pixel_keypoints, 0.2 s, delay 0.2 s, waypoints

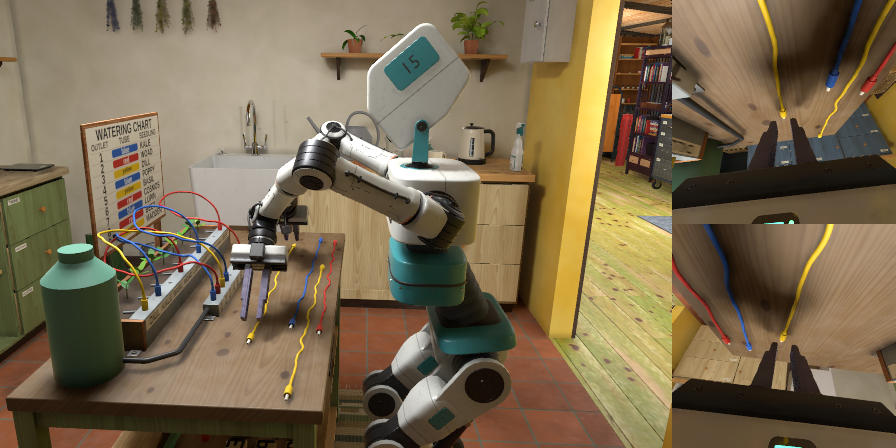R -148 40 1773, 3 49 87, -100 -3 5, 24. L -188 203 1187, -5 87 -49, 100 3 -5, 24. Base. Camera 570, 1 -96 -27

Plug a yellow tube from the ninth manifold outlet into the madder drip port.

R450503510463529508450528510 L421582497424657498405655498 B500500500
